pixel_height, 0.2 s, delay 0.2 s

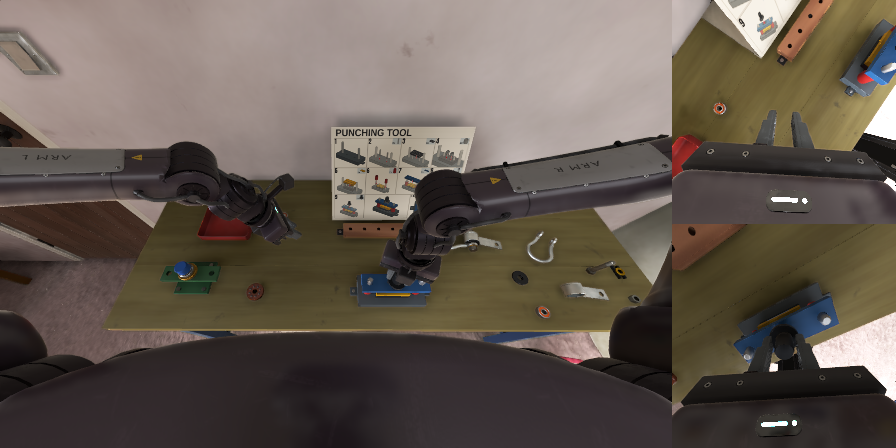R 154 533 188, 1 100 0, 93 -1 -37, 33. L -110 500 303, 37 90 21, 49 0 -87, 22. Base. Head 0 57. Camera 653, 0 84 54, 100 0 0

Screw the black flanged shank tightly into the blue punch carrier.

R398276120500399500500 L293229153 B500500500 E501499
